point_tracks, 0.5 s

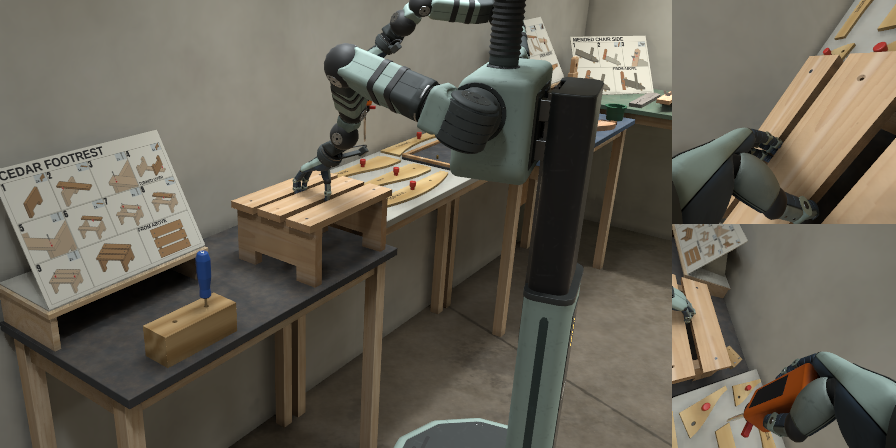R 78 -382 2061, -3 92 38, -97 -11 21, 36, tips 6 15 103, 19 62 105, 3 64 105, -11 67 102. L -55 -76 1925, -4 94 33, 77 24 -58, 70, tips 13 1 104, 18 -82 105, 4 -82 105, -10 -82 102. Base. Camera 832, 2 -92 -38
0: (364.9, 41.7, 2.015)
1: (372.9, 86.3, 2.055)
2: (353.3, 84.8, 2.067)
3: (0.006, 0.015, 0.103)
4: (0.019, 0.062, 0.105)
5: (0.003, 0.064, 0.105)
6: (-0.011, 0.067, 0.102)
10: (315.6, 148.7, 1.885)
11: (327.3, 197.6, 1.899)
12: (301.1, 190.0, 1.951)
13: (0.013, 0.001, 0.104)
14: (0.018, -0.082, 0.105)
15: (0.004, -0.082, 0.105)
16: (-0.010, -0.082, 0.102)
base: (0.000, 0.000, 0.000)

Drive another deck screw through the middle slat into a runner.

0: (365.0, 41.2, 2.014)
1: (370.4, 85.7, 2.056)
2: (356.0, 84.6, 2.064)
3: (0.011, 0.052, 0.090)
4: (0.017, 0.042, 0.099)
5: (0.004, 0.052, 0.101)
6: (-0.011, 0.062, 0.101)
10: (315.9, 149.5, 1.885)
11: (328.1, 198.5, 1.898)
12: (300.8, 190.6, 1.952)
13: (0.013, 0.003, 0.104)
14: (0.018, -0.083, 0.105)
15: (0.004, -0.084, 0.105)
16: (-0.010, -0.084, 0.102)
